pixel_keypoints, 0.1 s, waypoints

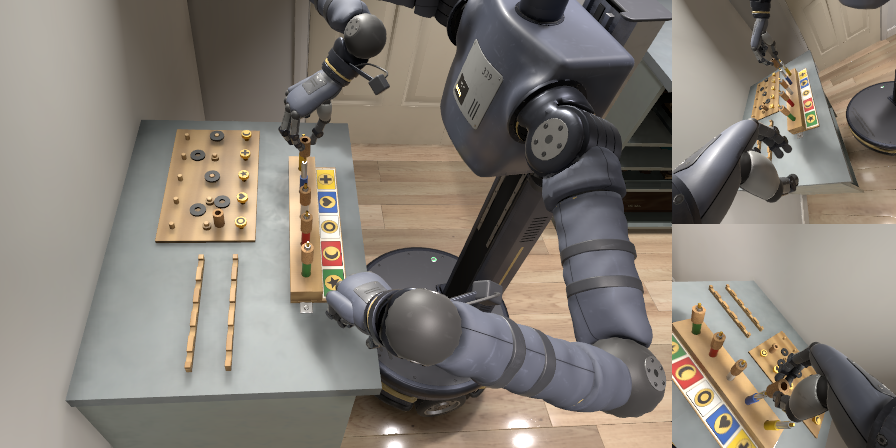R -57 -161 968, -10 64 76, -91 26 -33, 12, tips 15 34 123, 24 60 125, 6 62 125, -10 43 56, -22 42 51. L 40 142 698, -8 63 77, 41 73 -55, 31, tips 15 -24 124, 24 -70 125, 6 -70 125, -10 -40 66, -21 -39 60. Base. Camera 829, 8 -63 -77

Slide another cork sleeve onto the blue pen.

R472317525474389521465392525t503522491i498489496m500489495r500499500l501500501 L539580500535675500519625503t501500500i500500500m501501500r500500499l501499499 B500500500
